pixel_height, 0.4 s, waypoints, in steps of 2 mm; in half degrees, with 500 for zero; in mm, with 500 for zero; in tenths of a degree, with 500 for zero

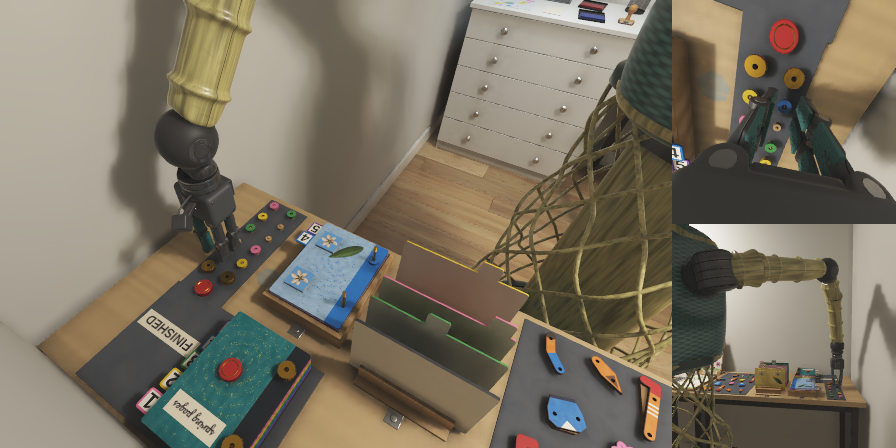R -205 530 449, 1 100 0, -85 0 52, 27. Base. Camera 1375, 2 72 69, 100 -3 0

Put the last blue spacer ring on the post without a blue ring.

R221247414500499500500 B500500500
